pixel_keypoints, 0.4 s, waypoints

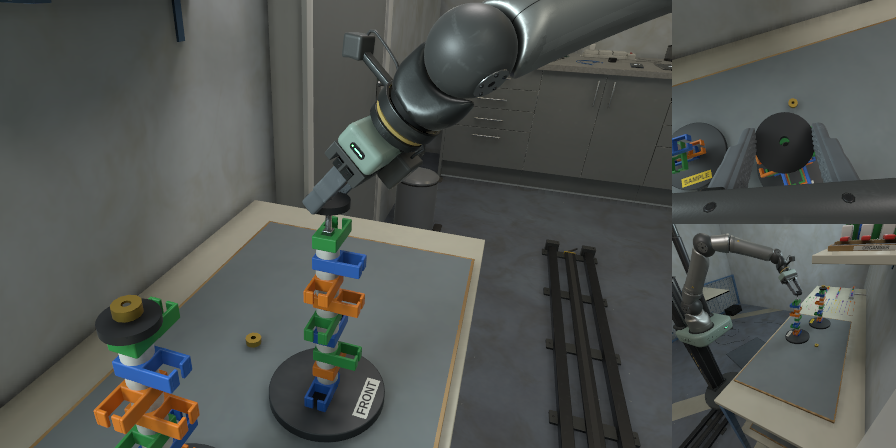R -7 -36 565, -55 50 67, 55 -38 74, 49. Base. Camera 566, 2 -89 -46

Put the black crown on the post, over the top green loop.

R555375511477483518506456504 B500500500
